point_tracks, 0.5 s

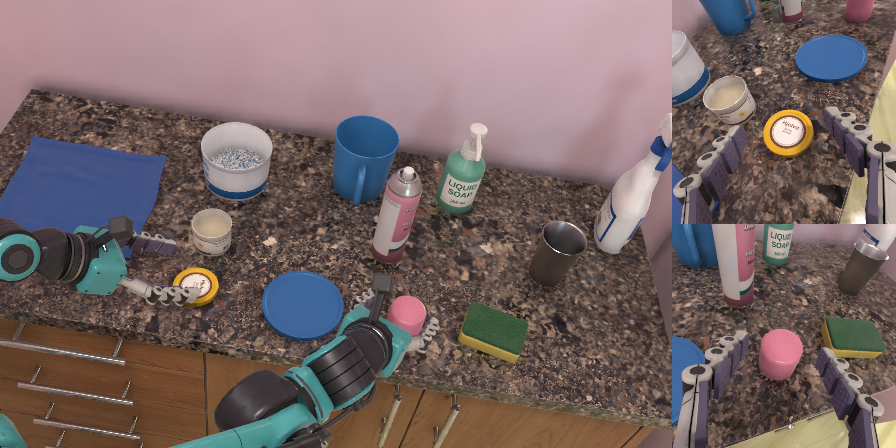R 97 128 1015, 37 -15 92, 85 45 -27, 76. L -237 69 1042, 64 15 75, 48 69 -55, 86. Camera 903, 12 -67 -74
0: (375.7, 335.9, 0.905)
1: (373.3, 295.5, 1.028)
2: (431.1, 327.8, 1.003)
10: (104.3, 260.6, 0.951)
11: (189.2, 295.6, 1.013)
12: (163.8, 244.1, 1.070)

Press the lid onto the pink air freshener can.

0: (380.3, 337.6, 0.946)
1: (377.5, 298.6, 1.069)
2: (433.2, 329.7, 1.043)
10: (104.7, 260.8, 0.952)
11: (189.5, 295.7, 1.013)
12: (164.1, 244.3, 1.071)
